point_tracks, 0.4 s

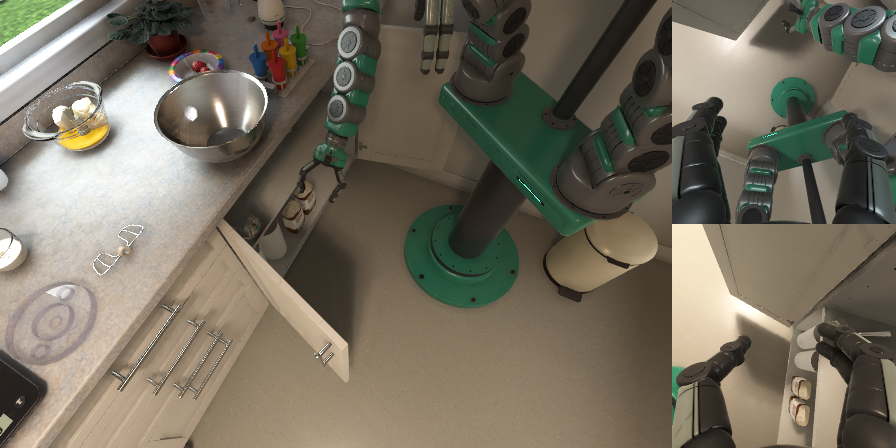R -53 -91 979, -34 85 41, -94 -34 -8, 73, tips 0 -46 146, 12 44 147, -12 44 147. L 154 -320 578, 4 50 87, -3 -87 50, 126, tips 0 75 145, 12 -74 147, -12 -74 147. Camera 1395, -4 -50 -87
0: (330.5, 152.7, 0.929)
1: (331.8, 196.9, 0.982)
2: (301.5, 185.9, 0.975)
3: (0.000, -0.046, 0.146)
4: (0.012, 0.044, 0.147)
5: (-0.012, 0.044, 0.147)
10: (441.6, -48.1, 0.474)
11: (418.4, 11.8, 0.615)
12: (432.4, 62.6, 0.542)
13: (0.000, 0.075, 0.145)
14: (0.012, -0.074, 0.147)
15: (-0.012, -0.074, 0.147)

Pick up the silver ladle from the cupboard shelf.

0: (325.4, 175.1, 0.985)
1: (314.9, 216.1, 1.024)
2: (292.0, 196.5, 1.034)
10: (441.6, -48.2, 0.474)
11: (418.4, 11.7, 0.615)
12: (432.4, 62.5, 0.542)
